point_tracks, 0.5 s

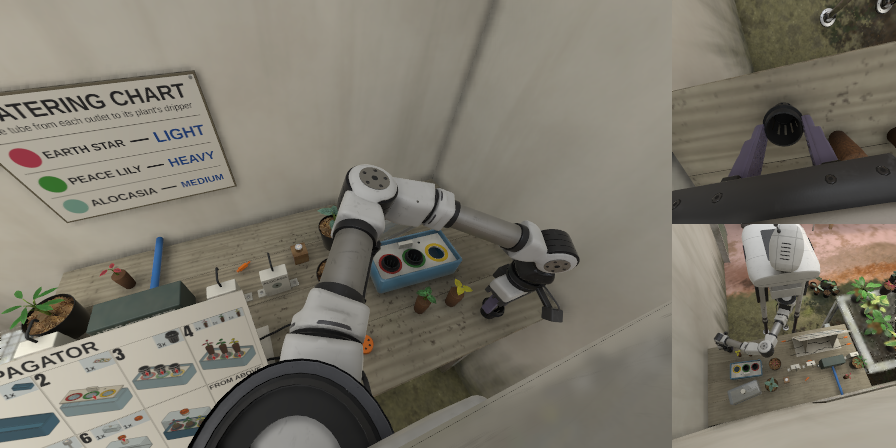R 400 200 642, 0 67 74, -93 27 -25, 42. Base. Camera 1465, 0 -67 -74
0: (520.7, 278.5, 0.554)
1: (504.4, 298.8, 0.650)
2: (485.1, 307.5, 0.635)
base: (0.000, 0.000, 0.000)

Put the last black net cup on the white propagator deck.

0: (530.9, 266.8, 0.523)
1: (511.5, 290.2, 0.619)
2: (492.9, 298.4, 0.604)
